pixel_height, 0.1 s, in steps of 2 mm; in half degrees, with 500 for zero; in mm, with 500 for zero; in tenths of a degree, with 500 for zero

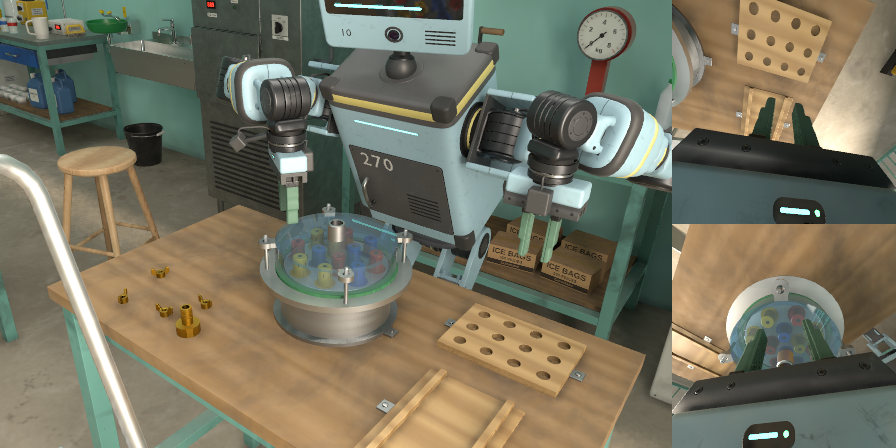R -81 450 990, 1 100 0, -28 0 96, 51. L 316 429 806, -1 100 0, 82 1 -58, 25. Base. Camera 1522, 1 43 90, 100 -1 0

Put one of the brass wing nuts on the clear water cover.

R288209536 L534249546 B524472500
